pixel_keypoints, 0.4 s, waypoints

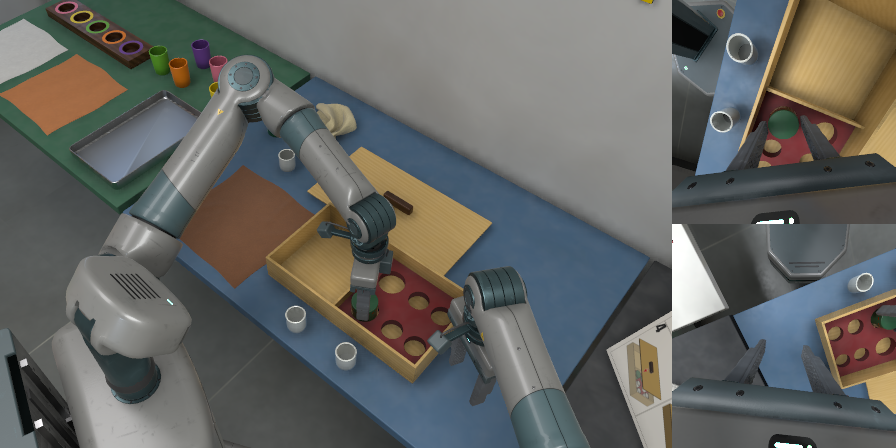R 223 263 1076, 1 64 77, -33 -72 60, 67. L 61 156 1293, 0 64 77, 19 -76 63, 61. Base. Camera 1153, -1 -64 -77

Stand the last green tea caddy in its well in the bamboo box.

R569645550574729547555668545 L520496489521528491514579488 B500500500
